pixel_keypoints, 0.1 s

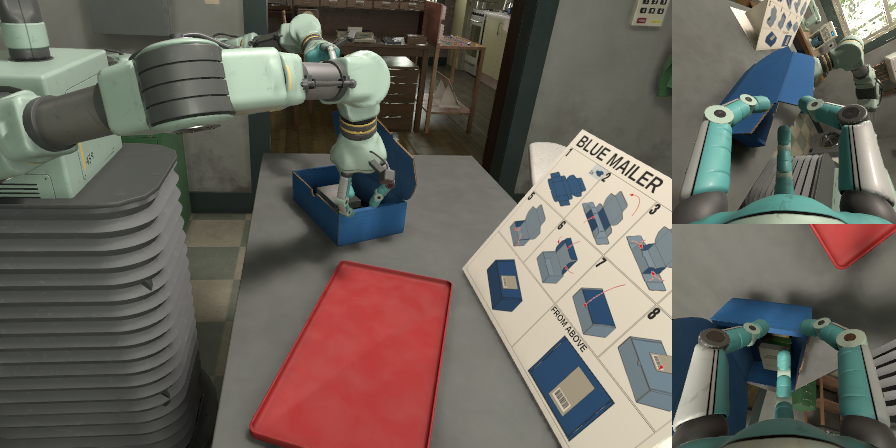R 40 -43 871, 3 72 69, -100 0 4, 41, tips 0 -28 147, 25 15 146, -25 15 146. L -1 -315 1058, 32 71 -62, 5 -67 -74, 38, tips 0 27 147, 23 -13 146, -24 -13 147. Base. Camera 1308, 4 -88 -47

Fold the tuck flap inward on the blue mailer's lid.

R520411533534488528505487529i500499500m500500500 L477248490491265483495304488t500500500i501499500m500500500 B500500500
